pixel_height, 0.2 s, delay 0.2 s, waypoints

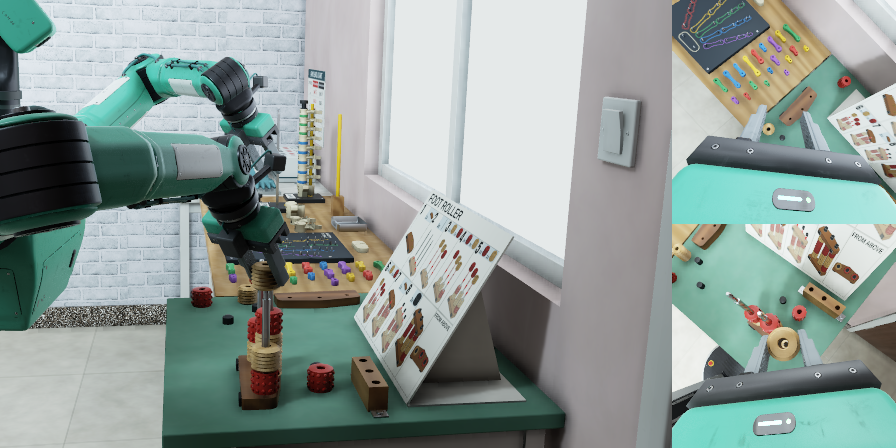R -92 322 1178, 30 83 47, 85 0 -53, 41. L -132 230 1681, 38 82 43, 75 0 -66, 51. Camera 523, 1 20 98, 100 -3 0

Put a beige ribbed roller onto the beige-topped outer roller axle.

R266294168500500500490 L267164294500500500500
